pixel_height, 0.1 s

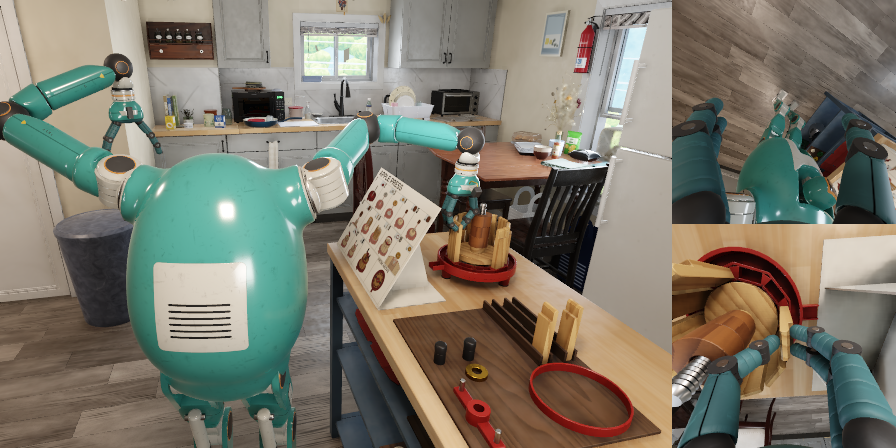R 348 440 1141, -2 100 0, -97 -2 -24, 10, tips 0 -13 145, 12 14 147, -12 14 146. L -591 267 1255, 0 100 0, 76 0 65, 126, tips 0 75 145, 12 -74 147, -12 -74 147. Base. Camera 605, 0 36 93, 100 -1 0

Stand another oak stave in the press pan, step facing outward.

R458220174500500500502t500498500i500502500m500501500 L132152338
